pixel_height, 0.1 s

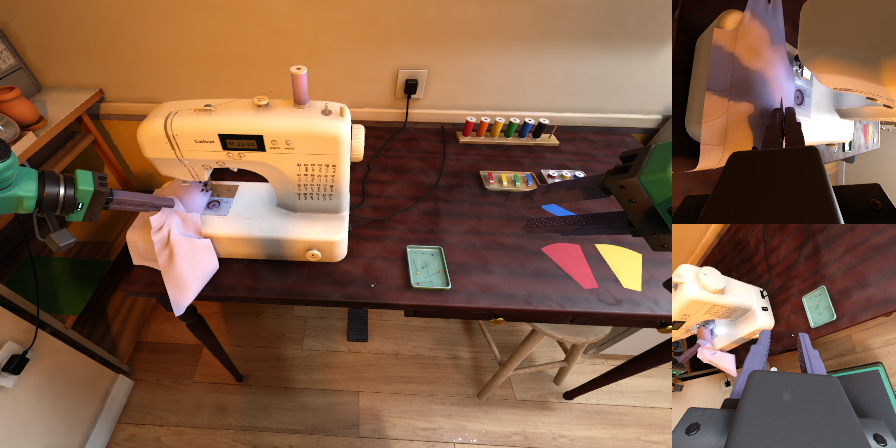R 217 250 242, -34 74 58, 69 62 -37, 30. L -320 405 412, 63 61 47, 64 -76 13, 2. Camera 519, 0 74 67, 100 0 0

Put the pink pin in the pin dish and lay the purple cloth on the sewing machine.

R527212269500500500500 L156200111500499501498
